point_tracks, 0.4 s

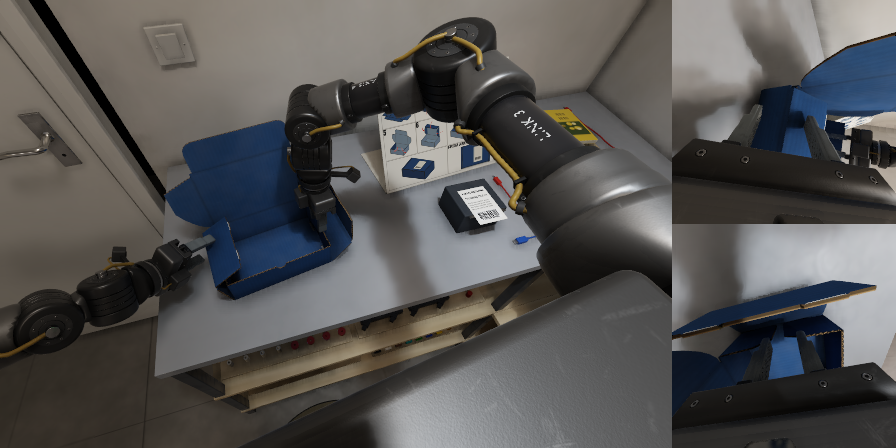R -43 -9 745, 1 63 78, 42 71 -57, 35. L -303 60 696, 37 -30 88, 56 -68 -47, 60. Base. Camera 669, 0 -60 -80
0: (314.2, 183.7, 0.652)
1: (313.2, 211.7, 0.761)
2: (321.8, 227.5, 0.730)
10: (155.0, 272.7, 0.591)
11: (208.3, 237.7, 0.677)
12: (195.9, 260.2, 0.715)
base: (0.000, 0.000, 0.000)

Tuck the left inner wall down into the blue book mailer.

0: (314.8, 186.9, 0.662)
1: (313.7, 214.2, 0.772)
2: (322.5, 230.3, 0.739)
10: (181.3, 257.2, 0.593)
11: (230.3, 231.4, 0.694)
12: (208.9, 253.9, 0.720)
base: (0.000, 0.000, -0.001)
